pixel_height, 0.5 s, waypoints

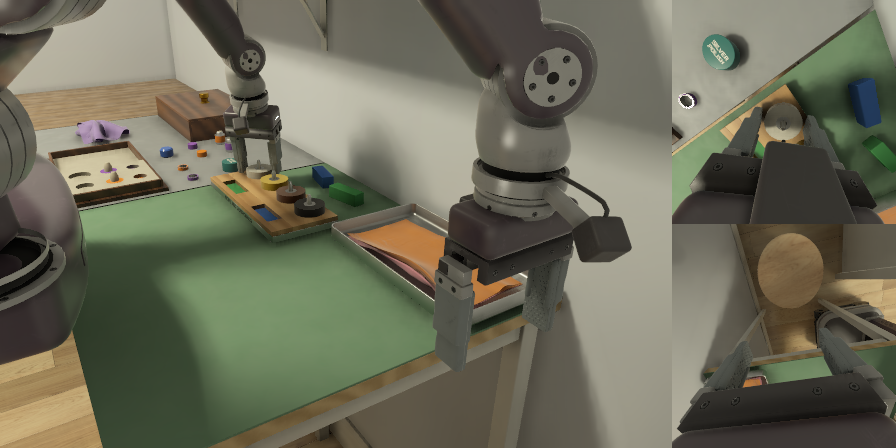R 138 289 393, 0 100 1, -86 1 -51, 94. L -153 358 1028, 4 98 20, 97 1 -25, 60. Base. Camera 398, 0 43 90, 100 1 0

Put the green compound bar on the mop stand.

R496330109500500500500 L261151071 B499500500
